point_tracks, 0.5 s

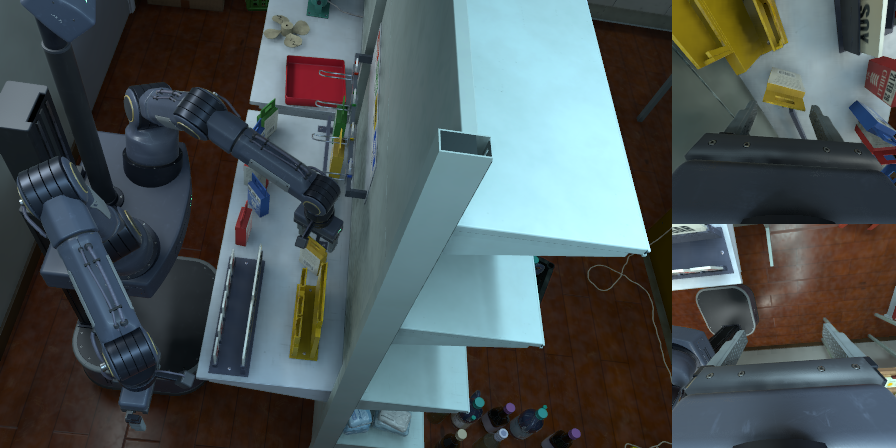R -367 332 1184, -13 54 83, -6 83 -55, 110. L -47 37 1522, -6 44 89, -85 -49 18, 76. Base. Camera 1436, 13 -54 -83
0: (137.9, 373.7, 1.084)
1: (153.9, 362.0, 1.219)
2: (138.1, 428.2, 1.148)
10: (317.9, 215.7, 1.415)
11: (299.8, 228.1, 1.531)
12: (332.3, 247.2, 1.513)
base: (0.000, 0.000, 0.000)

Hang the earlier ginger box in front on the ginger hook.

0: (137.9, 373.7, 1.084)
1: (153.9, 362.1, 1.219)
2: (138.2, 428.2, 1.148)
10: (315.6, 224.0, 1.442)
11: (299.3, 236.0, 1.558)
12: (329.2, 253.5, 1.541)
